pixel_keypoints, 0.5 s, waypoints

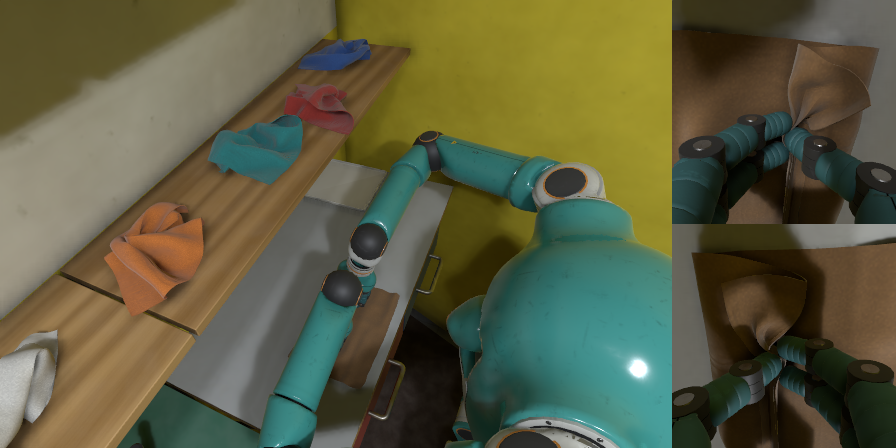R 28 181 966, -15 62 77, 90 42 -16, 0, tips 0 -10 145, 12 4 146, -12 4 147. L -27 260 893, -16 61 77, -90 -42 15, 0, tips 0 9 146, 12 -3 147, -12 -3 147. Base. Camera 1659, -7 -70 -71

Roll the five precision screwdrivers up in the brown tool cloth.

R518570503504606503513613502t500506498i500495498m500494497 L493636502480667503490675501t500492497i500507497m500506497 B500500500
